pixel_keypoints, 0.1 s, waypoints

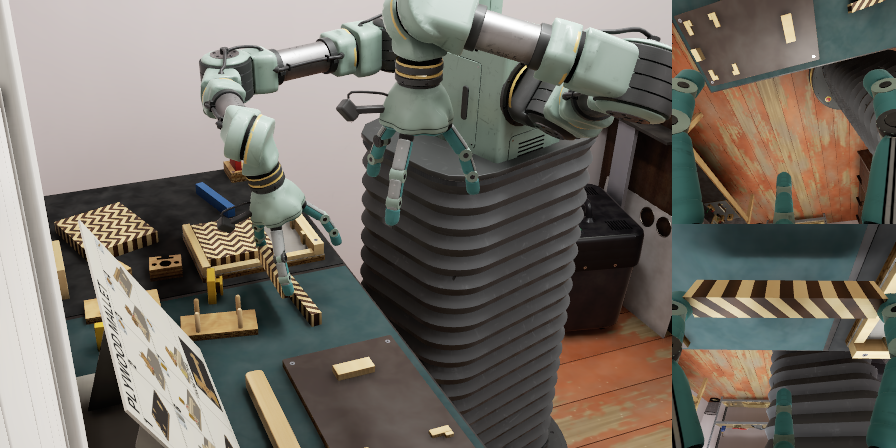R -66 54 1431, 29 79 54, 13 -59 80, 142, tips 0 -87 143, 75 46 143, -62 36 149. L 103 -47 1124, 0 88 48, -61 -38 70, 142, tips 0 82 147, 71 -41 147, -71 -41 147. Base. Camera 812, 0 -88 -47

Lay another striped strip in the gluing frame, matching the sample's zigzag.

R435406565449527567463453557t499509503i492488505m500500500 L579319501536415500617478500 B500500500
